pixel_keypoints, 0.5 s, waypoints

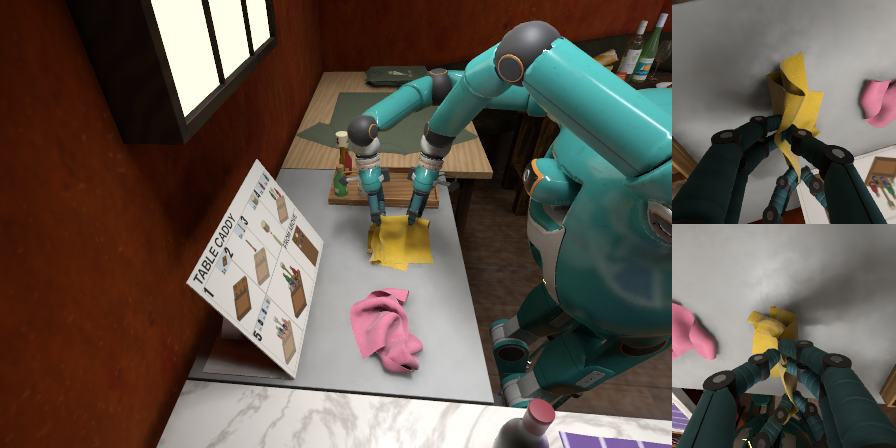R 111 -15 1016, 21 87 46, 15 -49 86, 0, tips 0 -12 145, 12 2 145, -12 3 147. L 199 -15 1007, -17 85 50, -35 42 -83, 0, tips 0 6 147, 12 -7 146, -12 -6 148. Base. Camera 711, -4 -79 -61

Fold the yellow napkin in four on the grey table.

R534433609541495589541492588t500516492i500492496m500487493 L586436612572495591574493591t500482491i500510496m500515493 B500500500
